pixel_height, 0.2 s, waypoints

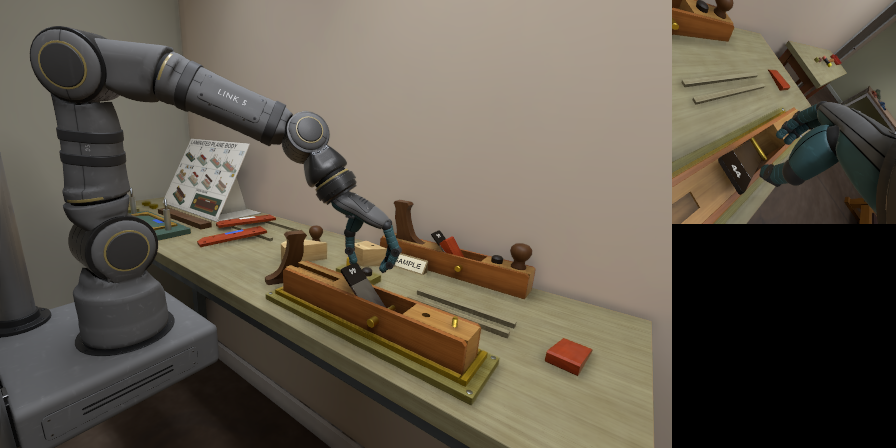R 59 207 528, 2 100 5, 92 0 -39, 39, tips 12 13 104, 18 63 105, 4 65 105. Base. Camera 335, 1 27 96, 100 -3 0

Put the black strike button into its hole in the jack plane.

R369243134498454501496t500503500i500499500m500497500 B500500500
